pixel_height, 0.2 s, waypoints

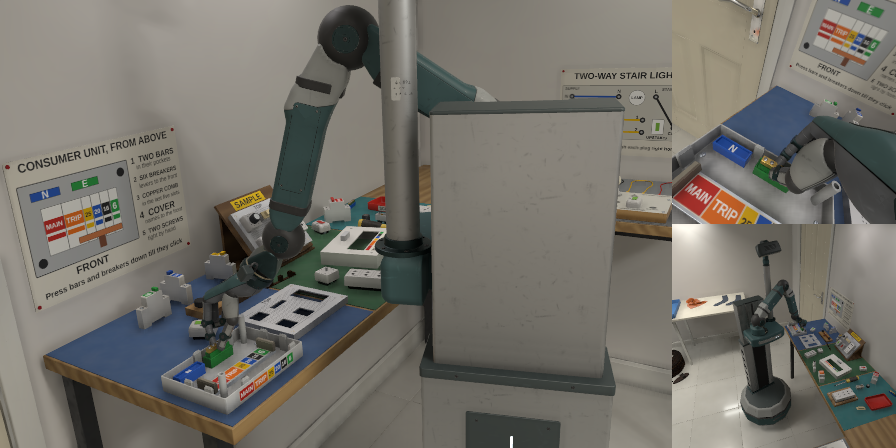R -252 546 1025, -17 94 -29, -84 2 54, 0, tips 17 38 124, 17 55 124, 6 45 63. Base. Camera 586, -2 31 95, 100 6 0

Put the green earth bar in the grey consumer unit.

R217340042500500499501t504535481i505470482m500500500 B500500500
